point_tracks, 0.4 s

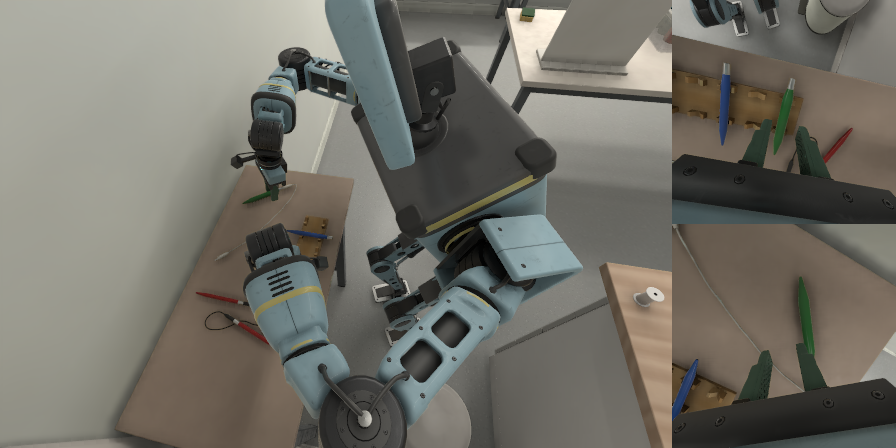R -194 -96 904, -12 58 80, -49 -74 47, 32. L -109 153 711, 4 54 84, -21 83 -52, 32. Base. Camera 750, -4 -55 -84
0: (268.6, 161.2, 0.808)
1: (274.2, 197.1, 0.892)
2: (267.6, 185.2, 0.916)
10: (279.3, 266.3, 0.610)
11: (286.0, 298.1, 0.697)
12: (292.4, 277.5, 0.724)
base: (0.000, 0.000, 0.000)

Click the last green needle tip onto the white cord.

0: (244.7, 184.9, 0.760)
1: (253.2, 219.2, 0.848)
2: (245.8, 206.1, 0.869)
10: (279.3, 266.4, 0.610)
11: (286.0, 298.1, 0.697)
12: (292.5, 277.5, 0.724)
